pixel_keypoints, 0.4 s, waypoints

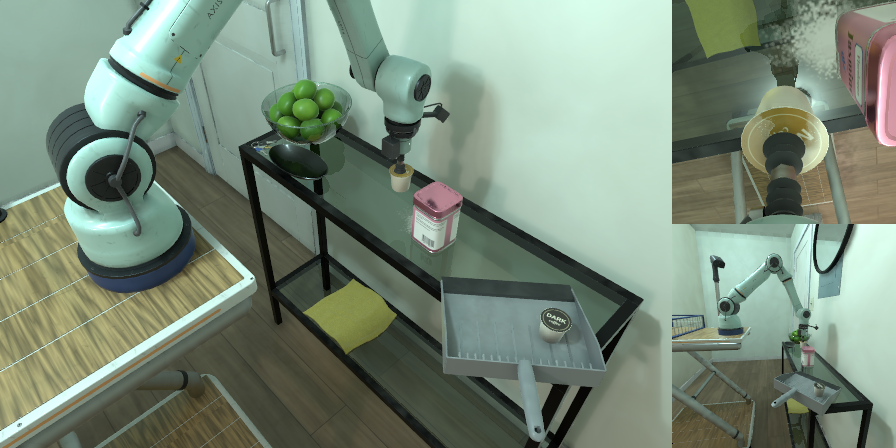R 132 -109 1054, 4 74 68, 66 49 -57, 0. Camera 1551, -4 -74 -68

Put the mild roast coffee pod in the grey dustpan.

R585325423577404429585411429
